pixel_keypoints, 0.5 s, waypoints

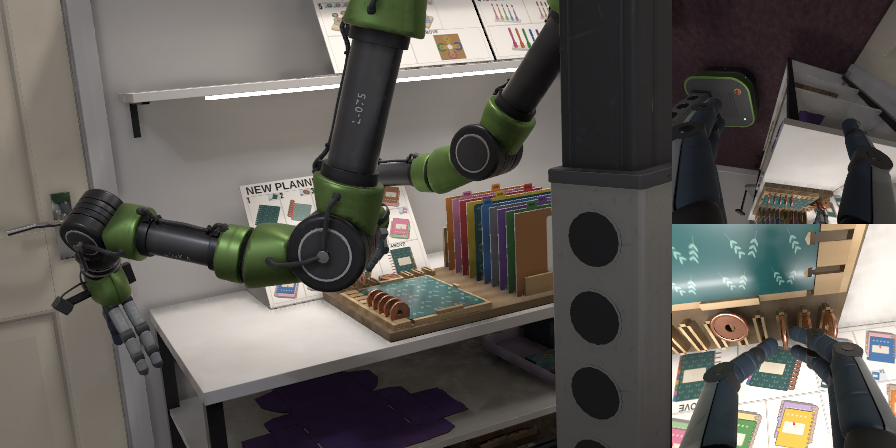R 62 96 1674, -12 91 39, -90 7 -42, 12, tips 0 -15 145, 12 14 147, -12 14 147. L -319 196 1152, 25 92 31, -56 -12 82, 126, tips 0 75 145, 12 -74 147, -12 -74 147. Base. Camera 1295, -8 -98 -21

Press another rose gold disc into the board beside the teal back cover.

R533495501531566500522567502t500505500i500494500m500494500 L271582500283667500313704500t500501500 B500500500
